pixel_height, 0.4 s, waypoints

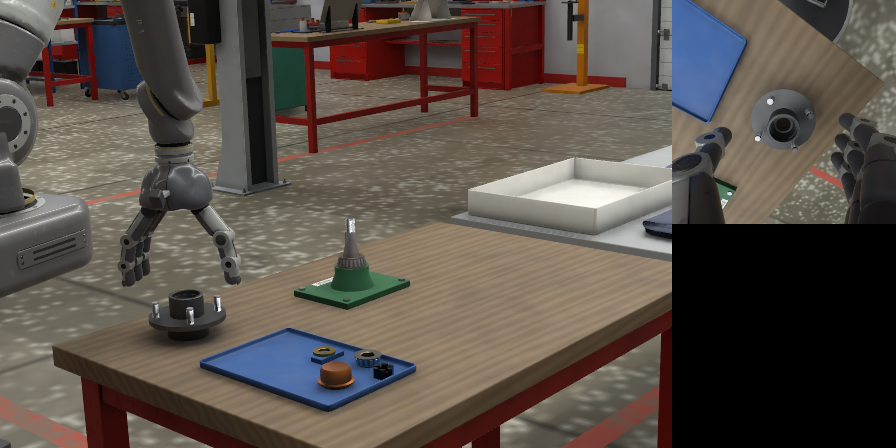R -264 488 1698, 0 100 0, -97 0 24, 141, tips 0 -83 176, 30 81 178, 0 81 178, -30 81 178. Base. Camera 599, -1 24 97, 100 4 0

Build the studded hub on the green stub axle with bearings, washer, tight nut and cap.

R185318026500500500501t500500500i500500500m500500500r500500500
